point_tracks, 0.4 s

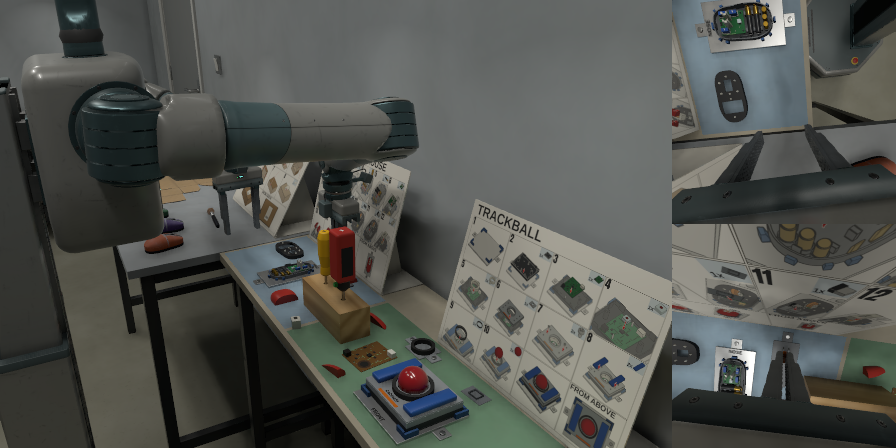R 11 88 1417, 3 93 37, 44 31 -84, 6. L -263 8 1622, 3 93 36, -87 20 -44, 76. Base. Camera 656, -3 -93 -36
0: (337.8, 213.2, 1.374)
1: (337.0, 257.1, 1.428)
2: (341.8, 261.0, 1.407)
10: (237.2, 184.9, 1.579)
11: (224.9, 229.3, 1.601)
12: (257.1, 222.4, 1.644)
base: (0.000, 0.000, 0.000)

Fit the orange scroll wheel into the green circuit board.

0: (307.1, 198.7, 1.411)
1: (308.0, 242.4, 1.463)
2: (311.2, 245.1, 1.446)
10: (237.1, 184.9, 1.580)
11: (224.8, 229.3, 1.602)
12: (257.0, 222.4, 1.644)
